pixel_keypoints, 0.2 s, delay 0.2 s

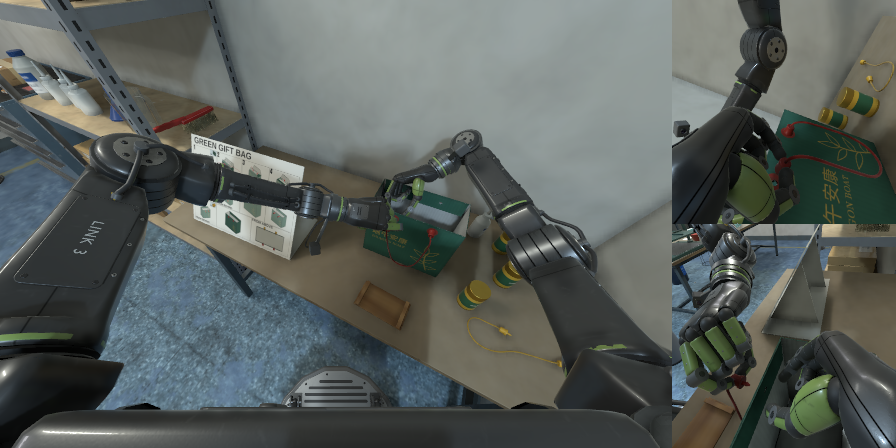R 165 -37 602, -28 94 21, -90 -34 29, 15, tips 15 26 124, 15 68 125, 6 44 74, -10 40 66, -21 40 60. L 141 11 578, 67 22 71, -72 -2 69, 3, tips 18 -34 106, 18 -58 108, 7 -45 62, -10 -43 56, -22 -42 51. Base. Head 0 50. Camera 1412, 0 -64 -77

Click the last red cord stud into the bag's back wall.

R576412499564480501555475497t501500500i500500500m500500500l500500500 L526488500550505496555505505t500493497i501508495m500500500r500500500l500500500 B500500500 E500500
